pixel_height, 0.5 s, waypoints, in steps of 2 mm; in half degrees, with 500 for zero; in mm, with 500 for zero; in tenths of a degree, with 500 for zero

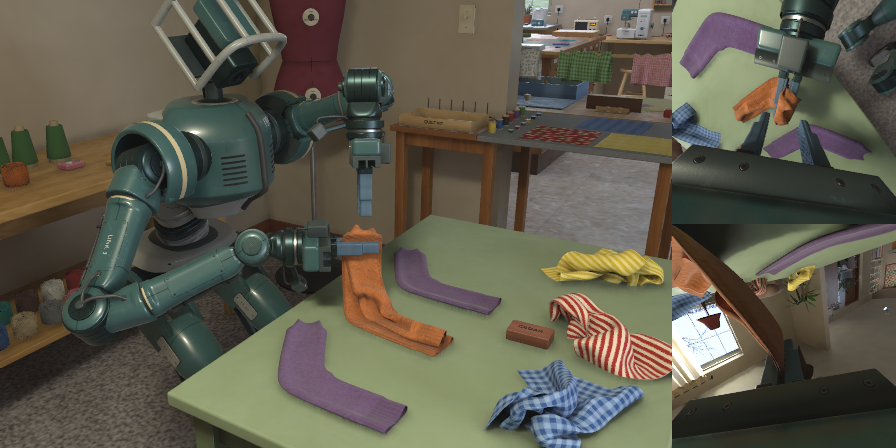R 56 440 1054, 100 1 2, -2 0 100, 4. L 45 373 1070, 0 98 -20, -3 20 98, 40. Base. Camera 1362, -1 35 94, 100 2 0

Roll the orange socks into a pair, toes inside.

R371245461500500500496 L375191504501501500509 B500500500
